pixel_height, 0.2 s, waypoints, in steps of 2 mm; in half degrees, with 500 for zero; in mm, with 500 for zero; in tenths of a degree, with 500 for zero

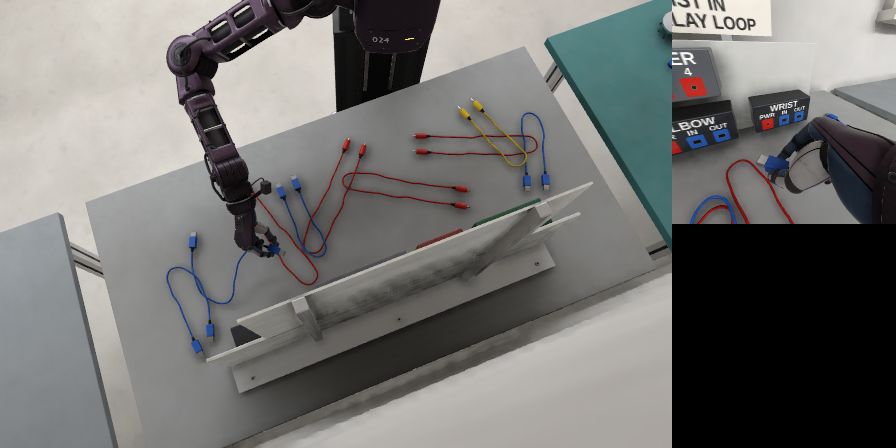R -166 1123 295, 58 78 -23, -37 0 -93, 5, tips 14 26 105, 13 50 105, 6 38 52, -9 36 47, -18 35 43. Base. Camera 2058, -2 95 30, 100 2 0

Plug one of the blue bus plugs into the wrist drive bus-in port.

R271248467500502500495t501513496i502488496m500500500r499500500l500500500 B500500500
